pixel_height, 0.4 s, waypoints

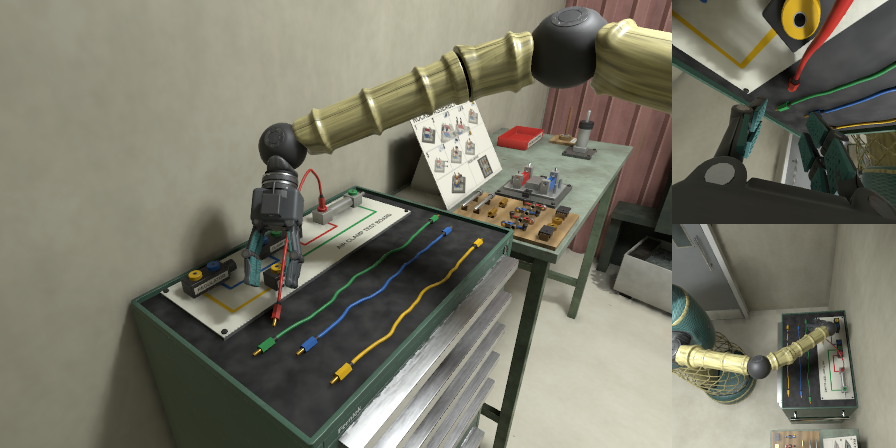R -120 402 582, -8 75 -66, 99 0 -12, 54. Base. Camera 486, -2 47 88, 100 3 0

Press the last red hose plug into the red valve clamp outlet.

R275281073501495508472 B500500500
